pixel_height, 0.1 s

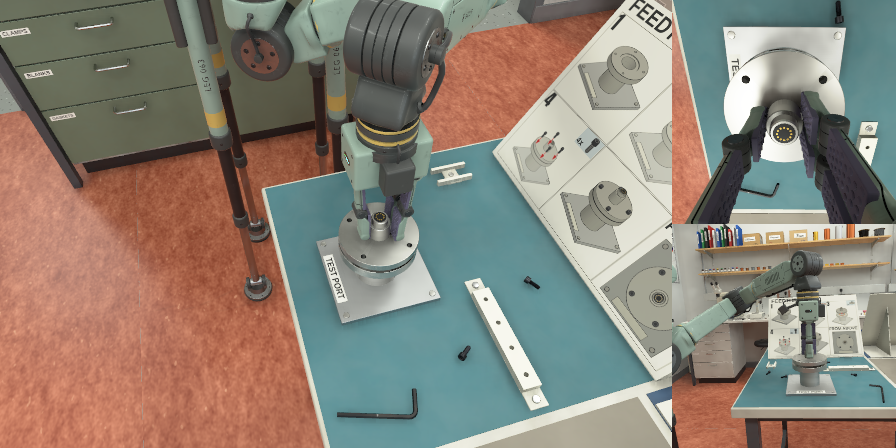R 46 478 386, 0 100 0, 96 0 27, 27. Base. Camera 591, -1 78 63, 100 2 0

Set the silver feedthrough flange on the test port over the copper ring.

R378222110500500500474 B500500500
